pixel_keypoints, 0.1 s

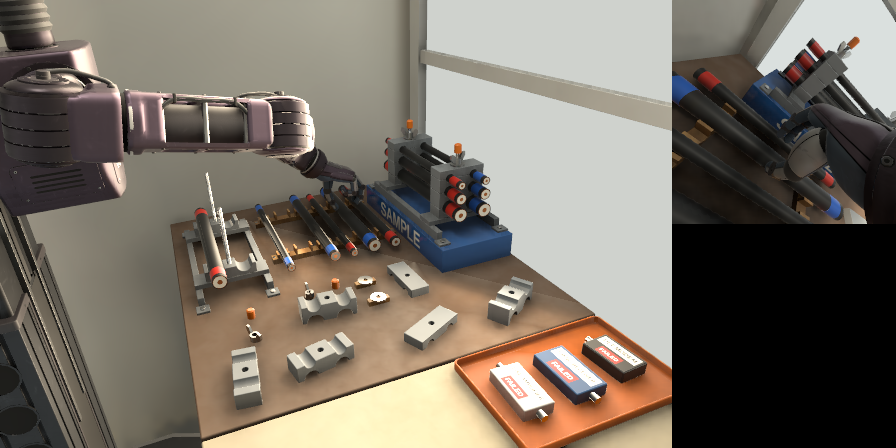R 21 -50 1155, 21 85 48, 92 -34 21, 35, tips 13 15 105, 20 63 106, 6 64 106, -8 34 55, -18 33 50. Base. Camera 529, -7 -89 -44

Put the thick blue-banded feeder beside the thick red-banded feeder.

R499408509500485509519475508t500500500i500501500m500500500r500500500l501500499 B500500500
